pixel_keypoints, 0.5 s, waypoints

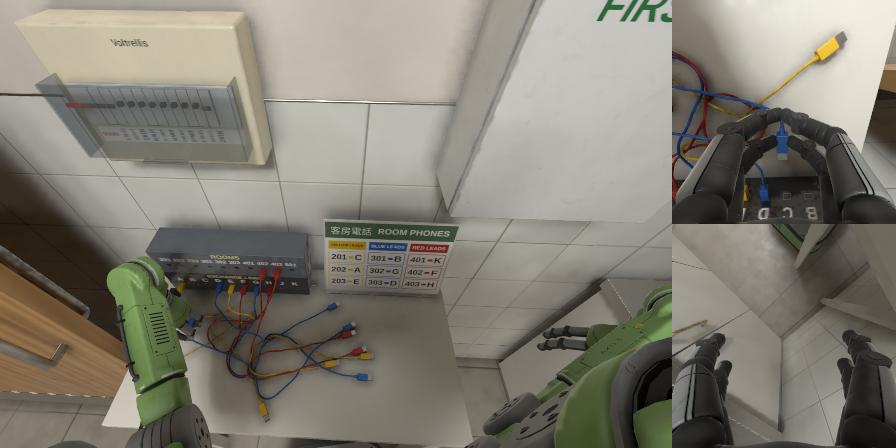R 535 306 633, 0 66 75, -72 -52 46, 126, tips 18 -74 147, 18 74 147, -18 74 147, -18 -74 147. L -395 279 766, 1 67 74, -99 -8 8, 0, tips 18 2 145, 18 -7 146, -18 -14 146, -18 11 146. Base. Camera 1658, 0 -66 -75

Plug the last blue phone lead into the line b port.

R783679500 L332579586347612576353612577t500470481i500542468m500542471r500459469 B500500500
